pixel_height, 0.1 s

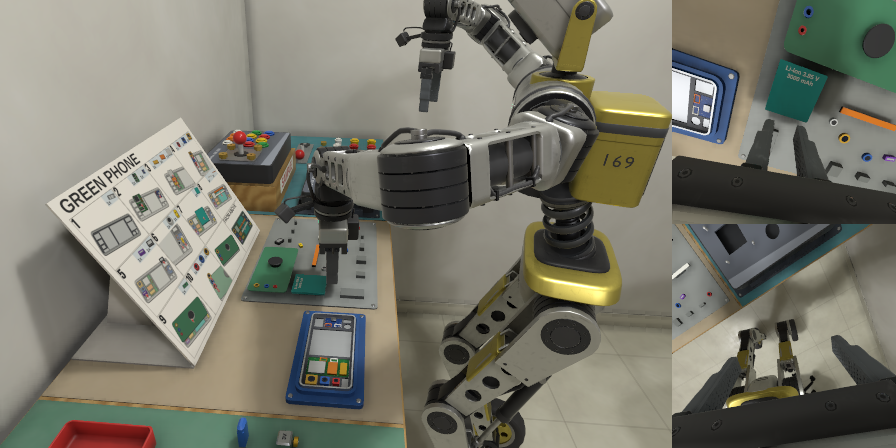R 227 224 1051, 0 100 0, 37 0 93, 110. L 0 456 664, 0 100 0, -3 0 100, 25. Base. Camera 496, 1 47 88, 100 -2 0

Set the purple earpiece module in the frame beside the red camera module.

L334256041500498500500 B500500500
